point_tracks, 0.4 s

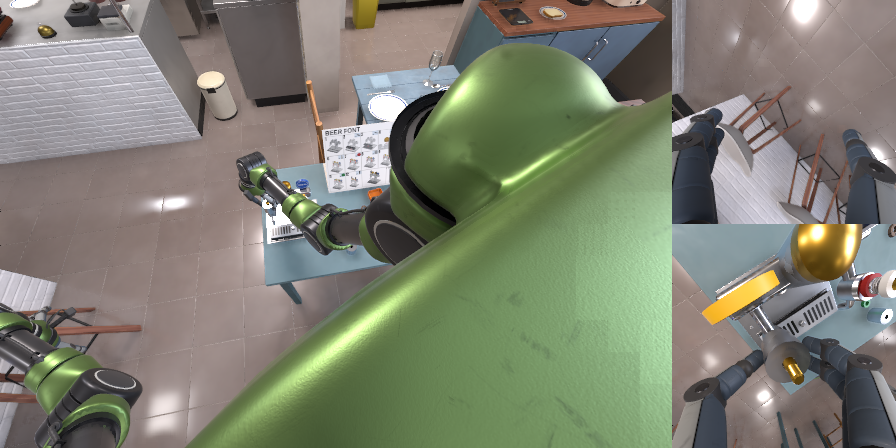R -271 -77 991, 26 50 83, 93 10 -35, 40, tips 0 -29 145, 12 28 147, -12 28 147. L -782 305 708, -44 24 86, 63 76 12, 126, tips 0 75 145, 12 -74 147, -12 -74 147. Base. Head -48 63. Camera 1816, 0 -45 -89
0: (250.8, 184.8, 0.892)
1: (260.7, 203.3, 1.001)
2: (273.3, 204.3, 0.981)
3: (0.000, -0.029, 0.145)
4: (0.012, 0.028, 0.147)
5: (-0.012, 0.028, 0.147)
10: (35.1, 337.0, 0.604)
11: (79.7, 348.4, 0.717)
12: (40.4, 311.7, 0.699)
13: (0.000, 0.075, 0.145)
14: (0.012, -0.074, 0.147)
15: (-0.012, -0.074, 0.147)
base: (0.000, 0.000, 0.000)
head: (-0.834, 1.100)

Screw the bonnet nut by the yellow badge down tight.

0: (252.4, 183.2, 0.896)
1: (263.4, 202.2, 1.002)
2: (271.4, 205.2, 0.982)
3: (0.000, -0.012, 0.141)
4: (0.012, 0.015, 0.143)
5: (-0.012, 0.016, 0.144)
10: (35.1, 337.1, 0.604)
11: (79.7, 348.4, 0.716)
12: (40.4, 311.8, 0.699)
